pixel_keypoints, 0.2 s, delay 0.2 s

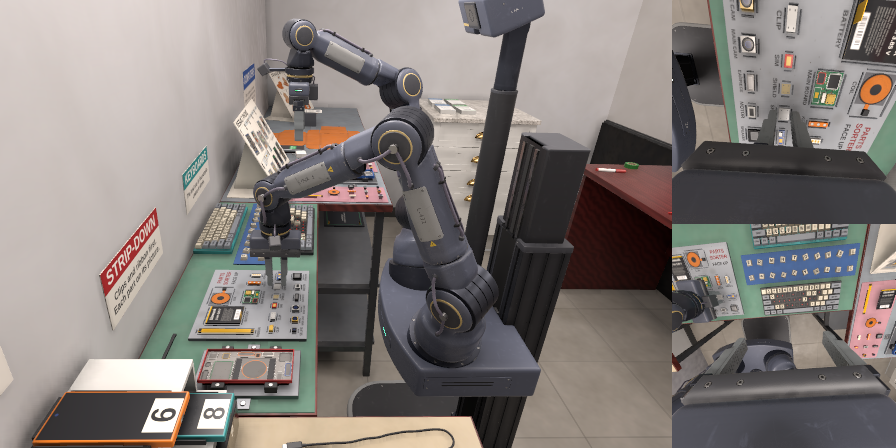R -92 -240 1120, -3 90 44, -4 -44 90, 110. L -139 130 1030, -3 90 44, -100 -2 -4, 20. Base. Camera 604, 3 -90 -44

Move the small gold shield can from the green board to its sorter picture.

R463286500462368500464350500 L433510490427576496443580486 B500500500
